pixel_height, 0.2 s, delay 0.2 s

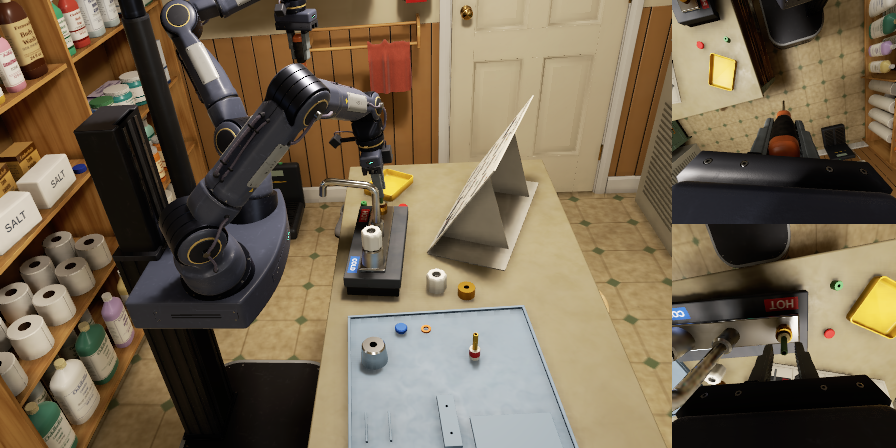R 41 730 1200, 12 99 -2, 17 0 99, 30. L -148 486 1567, 0 100 -1, -90 1 43, 29. Base. Camera 867, -6 57 82, 100 10 0

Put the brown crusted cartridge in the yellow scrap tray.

R380193121500500500499 L300053381500500500471 B500500500
